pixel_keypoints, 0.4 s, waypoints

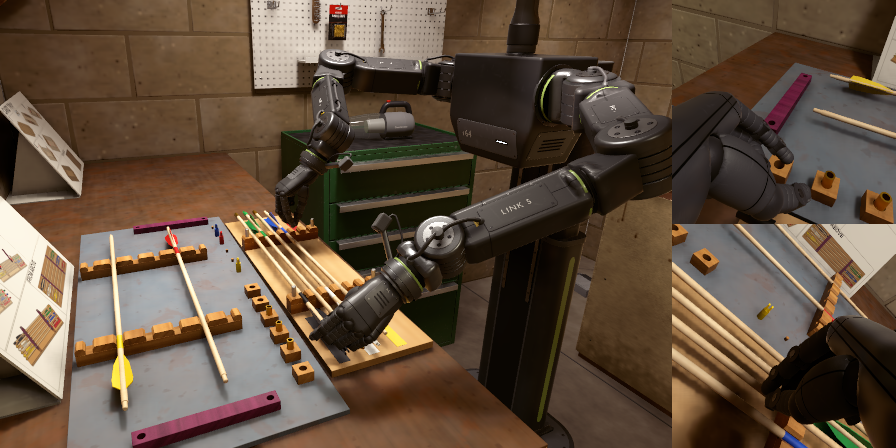R -90 -6 1014, -1 93 36, -90 14 -40, 0, tips 13 37 104, 20 43 105, 6 43 105, -8 34 51, -18 34 46. L -21 146 668, -67 52 53, 41 -33 85, 10, tips 13 -23 105, 13 -55 105, 5 -37 62, -8 -34 55, -18 -33 50. Base. Camera 445, 1 -93 -36

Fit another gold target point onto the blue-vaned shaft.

R456412500462493501450495499t500505498i499498499m500498499r500500500l500500500 L512622535460667531449684532t500500499i500500500m500500500l499500500 B500500500
